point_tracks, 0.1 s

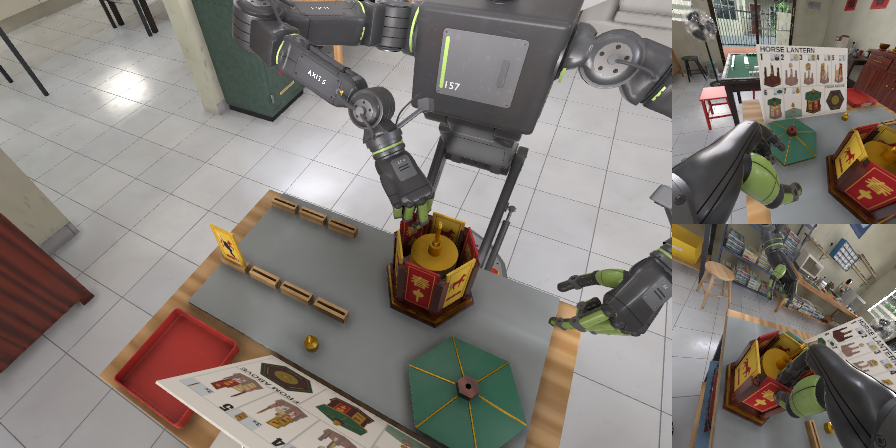R 151 -11 732, 15 68 71, 46 60 -66, 0, tips 15 38 124, 23 52 126, 6 53 125, -10 42 56, -22 41 51. L 356 126 602, -50 26 83, 50 -69 52, 34, tips 15 -13 124, 15 -80 125, 6 -44 74, -10 -40 66, -21 -39 60. Base. Camera 732, -8 -64 -76
0: (413.9, 167.9, 0.646)
1: (410.7, 214.2, 0.739)
2: (416.9, 220.3, 0.726)
3: (0.015, 0.038, 0.124)
4: (0.023, 0.052, 0.126)
5: (0.006, 0.053, 0.125)
6: (-0.010, 0.042, 0.056)
7: (-0.022, 0.041, 0.051)
10: (651.2, 294.5, 0.502)
11: (564.3, 289.5, 0.615)
12: (557.8, 316.9, 0.588)
13: (0.015, -0.013, 0.124)
14: (0.015, -0.080, 0.125)
15: (0.006, -0.044, 0.074)
16: (-0.010, -0.040, 0.066)
17: (-0.021, -0.039, 0.060)
base: (0.000, 0.000, 0.000)

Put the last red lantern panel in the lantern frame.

0: (413.2, 174.2, 0.658)
1: (410.2, 219.0, 0.751)
2: (416.2, 225.1, 0.737)
3: (0.016, 0.048, 0.120)
4: (0.022, 0.045, 0.124)
5: (0.006, 0.048, 0.123)
6: (-0.011, 0.042, 0.057)
7: (-0.021, 0.041, 0.051)
10: (651.4, 294.4, 0.502)
11: (564.5, 289.5, 0.616)
12: (558.0, 316.9, 0.588)
14: (0.016, -0.080, 0.125)
15: (0.006, -0.044, 0.075)
